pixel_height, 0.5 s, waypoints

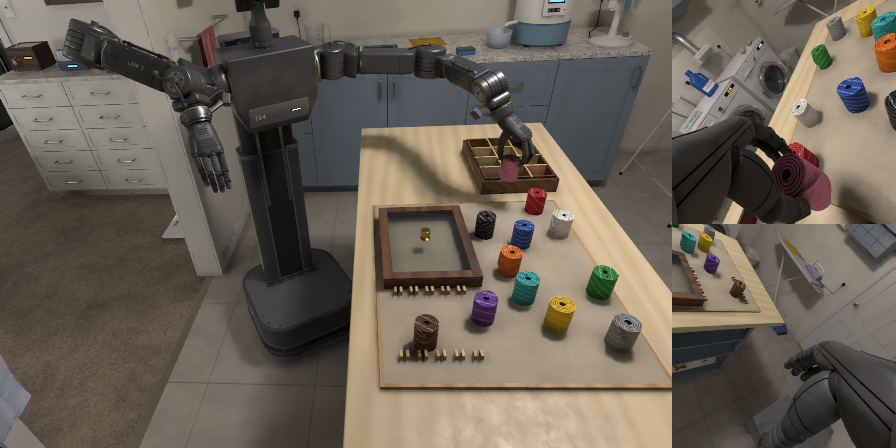R -284 453 830, 0 100 0, 43 0 -90, 81, tips 13 -10 103, 18 89 104, 3 90 105, -11 90 102, -24 88 86. L 435 573 1042, 0 100 0, -73 0 68, 44, tips 12 -9 105, 20 -66 105, 5 -66 105, -8 -33 50, -18 -33 45. Base. Camera 723, -4 59 81, 100 7 0

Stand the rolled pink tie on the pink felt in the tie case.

R220175270500500500500 L539143147501464500485t500486499i499506500m500506499r500499498l500498498 B500500500
